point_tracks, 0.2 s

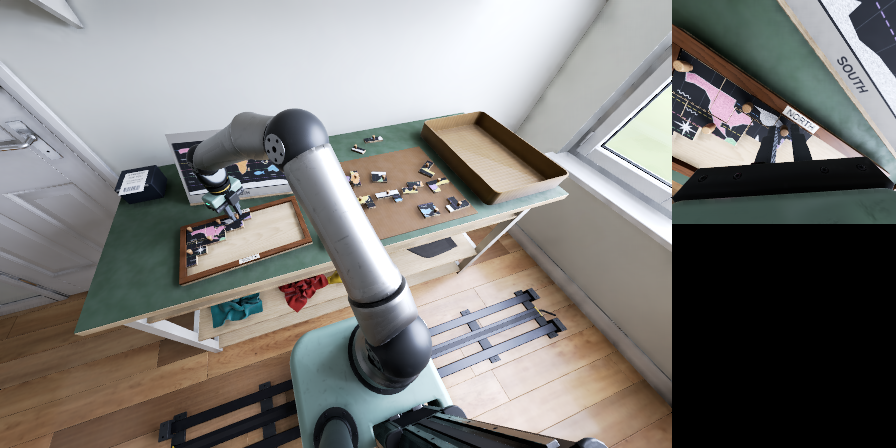R -342 -34 759, 0 60 80, 47 -71 53, 19. Base. Camera 631, 0 -59 -80
0: (219.5, 187.4, 0.662)
1: (230.0, 217.0, 0.749)
2: (238.1, 209.2, 0.769)
base: (0.000, 0.000, 0.000)

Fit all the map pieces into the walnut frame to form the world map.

0: (216.1, 181.3, 0.643)
1: (226.2, 213.4, 0.727)
2: (236.6, 203.7, 0.752)
